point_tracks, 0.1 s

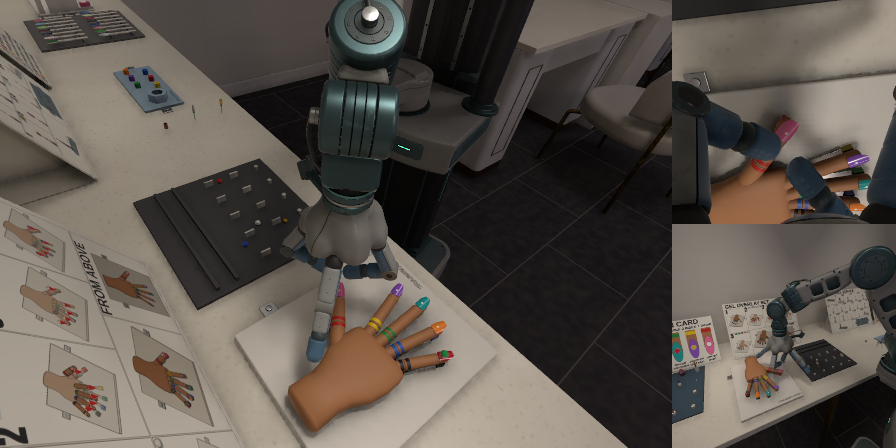R 1 79 554, -8 69 72, 97 21 -10, 14, tips 0 -17 128, 121 0 140, 0 16 128, -123 0 139. Base. Camera 510, 9 -71 -70
0: (343.1, 220.5, 0.467)
1: (324.4, 274.6, 0.555)
2: (346.9, 279.9, 0.552)
3: (0.000, -0.017, 0.128)
4: (0.121, 0.000, 0.140)
5: (0.000, 0.016, 0.128)
6: (-0.123, 0.000, 0.139)
base: (0.000, 0.000, 0.000)

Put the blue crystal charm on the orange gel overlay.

0: (302.9, 201.2, 0.490)
1: (291.0, 256.3, 0.578)
2: (312.5, 260.8, 0.576)
4: (0.124, 0.000, 0.138)
6: (-0.124, 0.000, 0.138)
